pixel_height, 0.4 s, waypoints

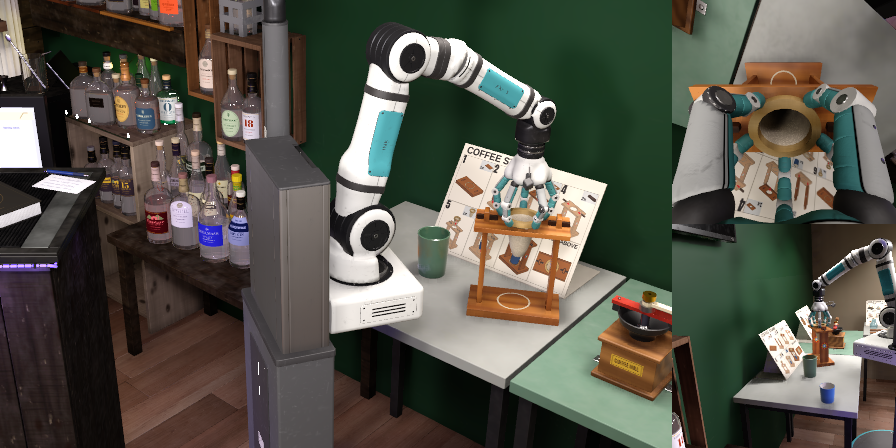R 439 859 1837, -1 100 0, -40 0 91, 82, tips 0 -48 146, 47 -15 146, 30 40 146, -28 41 146, -46 -14 146. Base. Camera 1110, 0 43 90, 100 -1 0

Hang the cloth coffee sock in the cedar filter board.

R522216247500500500485t500508498i488505497m491490498r507490498l512503498 B500500500
